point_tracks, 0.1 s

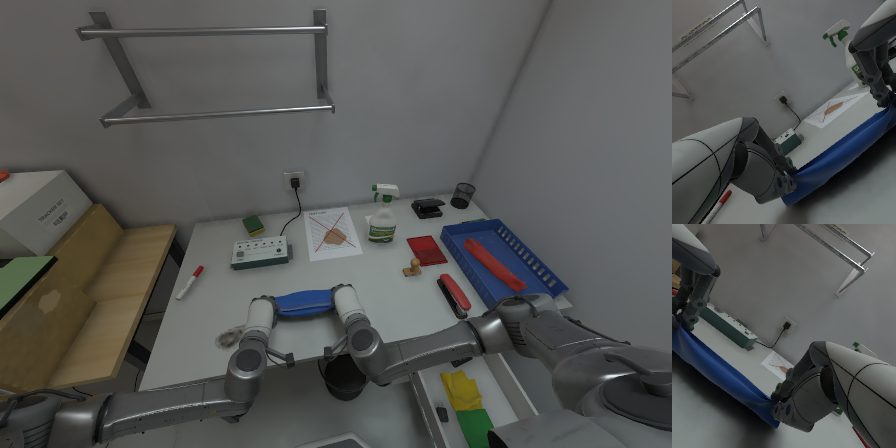R 1 236 757, -14 29 95, -23 -94 25, 0, tips 16 34 135, 25 49 134, 7 53 136, -11 52 132. L -186 257 732, -5 28 96, 7 96 -27, 0, tips 16 -38 135, 26 -52 135, 6 -53 137, -11 -51 132. Base. Head -11 43. Camera 1476, 0 -73 -68
0: (341.9, 299.8, 0.643)
1: (336.1, 302.8, 0.755)
2: (334.6, 296.0, 0.760)
3: (0.016, 0.034, 0.135)
4: (0.025, 0.049, 0.134)
5: (0.007, 0.053, 0.136)
6: (-0.011, 0.052, 0.132)
10: (263.2, 312.1, 0.617)
11: (272.7, 312.7, 0.730)
12: (272.7, 305.6, 0.735)
13: (0.016, -0.038, 0.135)
14: (0.026, -0.052, 0.135)
15: (0.006, -0.053, 0.137)
16: (-0.011, -0.051, 0.132)
base: (0.000, 0.000, 0.000)
head: (-0.200, 0.749)

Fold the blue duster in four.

0: (343.3, 307.7, 0.639)
1: (337.0, 308.4, 0.751)
2: (335.5, 301.8, 0.756)
3: (0.018, 0.053, 0.130)
4: (0.023, 0.043, 0.132)
5: (0.006, 0.047, 0.133)
10: (263.4, 320.8, 0.612)
11: (272.9, 319.0, 0.726)
12: (272.9, 311.8, 0.731)
13: (0.018, -0.056, 0.129)
14: (0.023, -0.043, 0.132)
15: (0.006, -0.046, 0.133)
16: (-0.011, -0.052, 0.132)
